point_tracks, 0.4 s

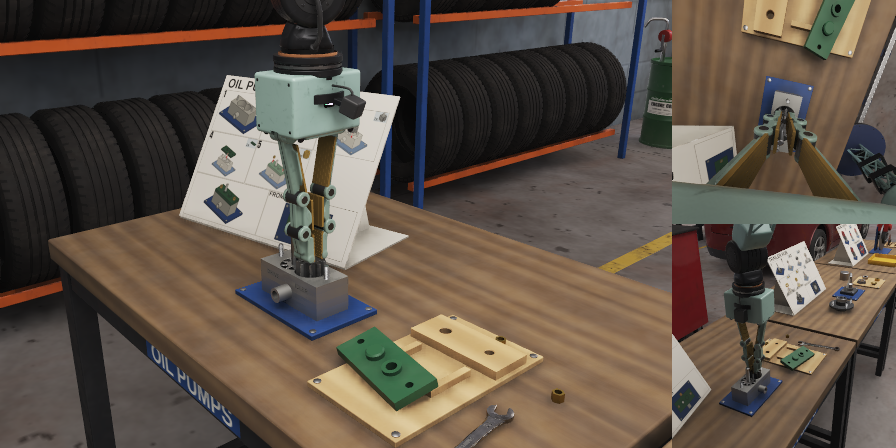R -36 27 983, 0 94 34, -72 24 -65, 11. Base. Camera 467, -1 -94 -34
0: (308.4, 159.5, 0.942)
1: (317.6, 239.2, 0.993)
2: (301.5, 244.7, 0.973)
base: (0.000, 0.000, 0.000)

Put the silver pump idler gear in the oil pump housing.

0: (307.8, 166.3, 0.945)
1: (314.4, 246.3, 0.992)
2: (303.9, 250.0, 0.979)
